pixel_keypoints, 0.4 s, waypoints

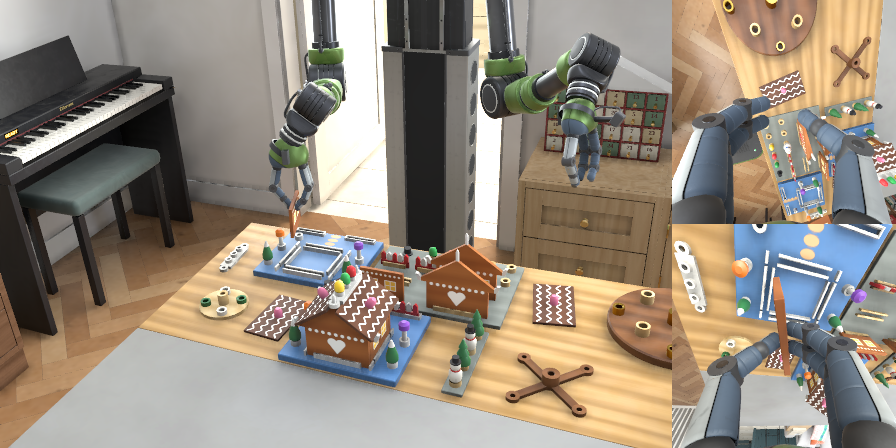R -97 -49 1735, 9 95 31, 99 -5 -14, 3, tips 0 -11 144, 12 9 146, -12 9 146. L 483 -95 1487, 11 95 29, -66 29 -70, 30, tips 0 24 145, 12 -23 146, -12 -24 147. Base. Camera 951, -7 -88 -48

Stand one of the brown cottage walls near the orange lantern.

R447426524447499524452499523t500513494i500489495m500489495 L740337500735433499748422501t500500500i500501500m500500500 B500500500
